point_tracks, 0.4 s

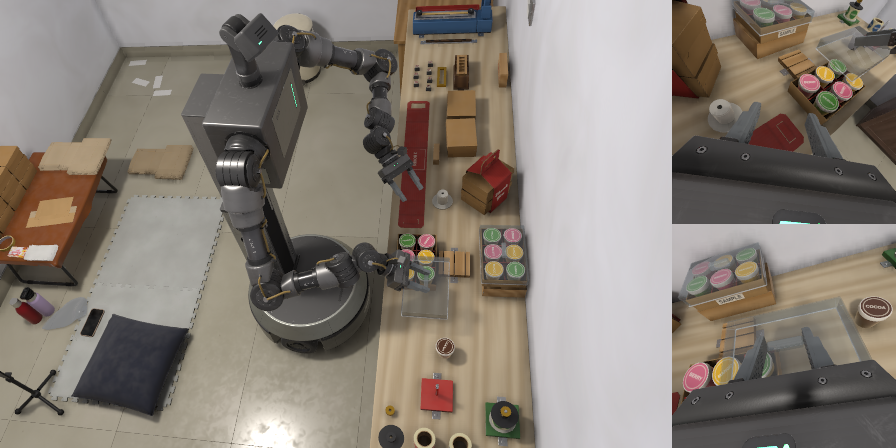R 272 173 1709, 88 36 31, -14 82 -56, 49. L 254 -107 1896, 56 83 4, -79 55 -26, 63. Camera 2461, -13 -57 -81
0: (391.0, 266.5, 1.672)
1: (425.0, 270.0, 1.728)
2: (423.8, 290.0, 1.690)
10: (390.5, 161.6, 1.891)
11: (401.0, 197.8, 1.885)
12: (419.7, 184.6, 1.907)

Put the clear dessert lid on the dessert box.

0: (384.3, 240.1, 1.732)
1: (417.0, 244.2, 1.789)
2: (416.6, 261.1, 1.754)
10: (390.5, 161.7, 1.891)
11: (401.0, 197.9, 1.885)
12: (419.6, 184.7, 1.907)
